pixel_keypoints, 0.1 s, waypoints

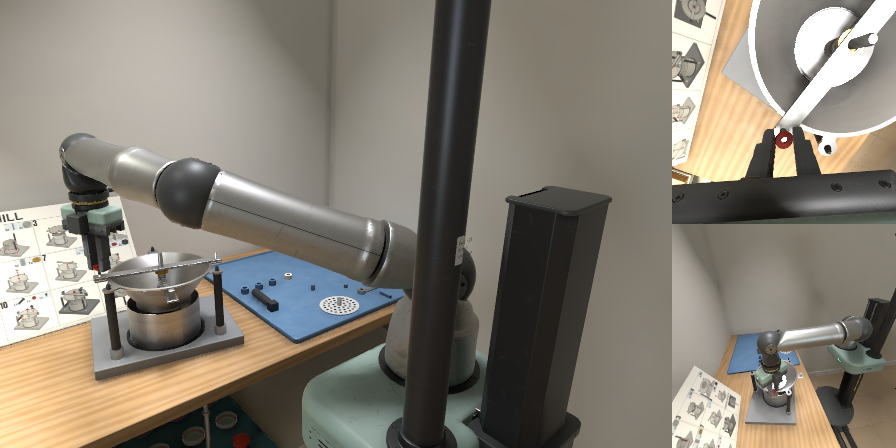R -480 81 921, -2 96 29, 94 12 -32, 19. Base. Camera 567, 2 -96 -29

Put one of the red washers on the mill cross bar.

R256475501258558500270562502 B500500500
